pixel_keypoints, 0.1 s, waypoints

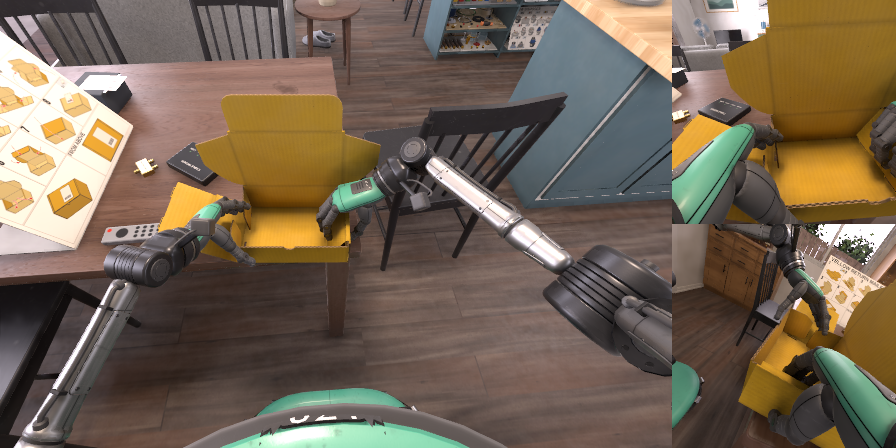R 12 22 643, -20 73 65, -98 -9 -19, 34, tips 15 24 123, 21 73 125, 4 74 125, -12 73 121, -28 72 109. L -180 18 612, 53 29 80, 25 85 -47, 96, tips 15 17 120, 22 -109 122, 3 -112 122, -12 -112 119, -28 -109 99. Base. Head -4 50. Camera 1323, 1 -57 -82

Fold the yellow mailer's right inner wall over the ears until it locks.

R522444504516515498500513503t500512499i500490499m500493499r500497500l500496500 L359484504415551500409477503t500500500i491491495m507513502r500500500l500500500 B500500500 E495496
